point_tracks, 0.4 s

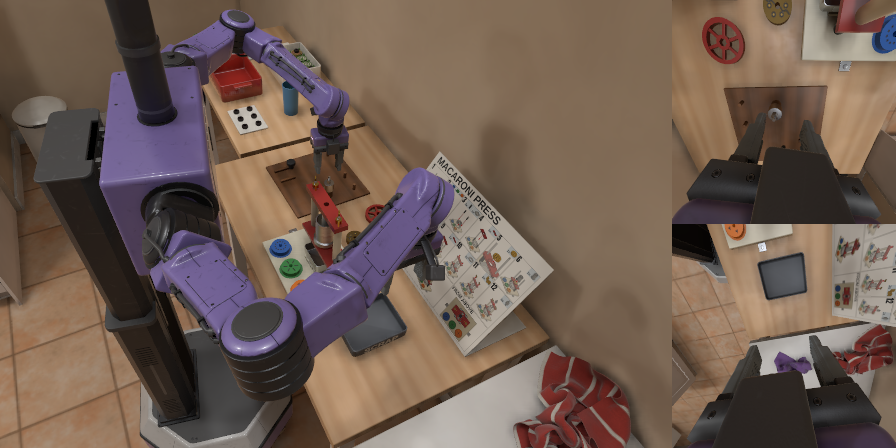R 122 100 887, -5 67 74, 90 -29 33, 70. L -23 -163 1357, -5 68 73, -96 17 -22, 50. Base. Camera 1825, 5 -67 -74
0: (412.3, 234.9, 0.799)
1: (380.0, 285.4, 0.872)
2: (421.4, 269.4, 0.902)
10: (328.8, 130.7, 1.269)
11: (315.0, 167.1, 1.349)
12: (338.8, 163.7, 1.365)
base: (0.000, 0.000, 0.000)

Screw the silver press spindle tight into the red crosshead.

0: (412.3, 235.0, 0.799)
1: (380.0, 285.5, 0.873)
2: (421.4, 269.6, 0.902)
10: (330.0, 139.7, 1.329)
11: (321.3, 178.6, 1.397)
12: (335.1, 166.2, 1.437)
